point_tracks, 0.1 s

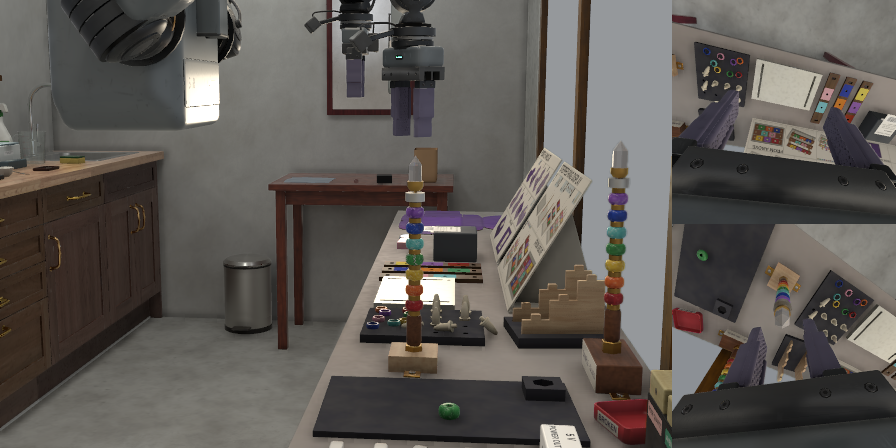R 117 -147 1342, 1 99 15, -54 -13 83, 42. L 40 -268 1762, 0 99 16, 9 -15 98, 94. Base. Camera 1242, 0 -99 -15
0: (411.7, 48.1, 1.323)
1: (423.7, 128.4, 1.316)
2: (398.9, 126.9, 1.367)
10: (354.7, 29.6, 1.743)
11: (356.5, 90.2, 1.818)
12: (352.9, 90.4, 1.706)
base: (0.000, 0.000, 0.000)

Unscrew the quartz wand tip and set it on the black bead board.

0: (415.0, 50.1, 1.324)
1: (422.2, 130.5, 1.313)
2: (406.7, 128.7, 1.371)
10: (354.8, 29.5, 1.743)
11: (356.6, 90.1, 1.818)
12: (353.0, 90.4, 1.706)
base: (0.000, 0.000, -0.001)
